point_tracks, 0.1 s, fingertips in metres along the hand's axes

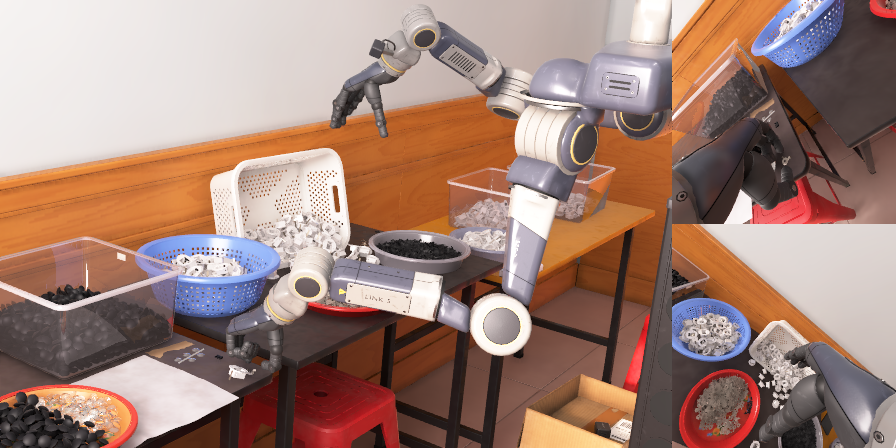R 46 -194 1944, -6 96 28, -81 -21 55, 96, tips 15 -12 123, 21 106 124, 4 106 125, -13 107 122, -28 104 102. L -138 247 1661, -8 95 29, 81 23 -54, 12, tips 18 -28 106, 18 -66 107, 6 -43 74, -10 -40 66, -21 -39 60. Camera 717, 7 -96 -28
0: (362.3, 65.8, 1.911)
1: (382.2, 130.8, 1.912)
2: (334.6, 121.5, 1.976)
3 thumb: (0.015, -0.012, 0.123)
4 index: (0.021, 0.106, 0.124)
5 middle: (0.004, 0.106, 0.125)
6 ring: (-0.013, 0.107, 0.122)
7 little: (-0.028, 0.104, 0.102)
10: (258.5, 302.1, 1.627)
11: (261.4, 370.5, 1.653)
12: (247.3, 364.6, 1.670)
13 thumb: (0.018, -0.028, 0.106)
14 index: (0.018, -0.066, 0.107)
15 middle: (0.006, -0.043, 0.074)
16 ring: (-0.010, -0.040, 0.066)
17 little: (-0.021, -0.039, 0.060)

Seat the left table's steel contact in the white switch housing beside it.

0: (362.4, 65.8, 1.911)
1: (382.3, 130.8, 1.912)
2: (334.7, 121.5, 1.976)
10: (256.6, 304.3, 1.628)
11: (259.6, 372.7, 1.653)
12: (245.3, 366.7, 1.671)
14 index: (0.017, -0.066, 0.108)
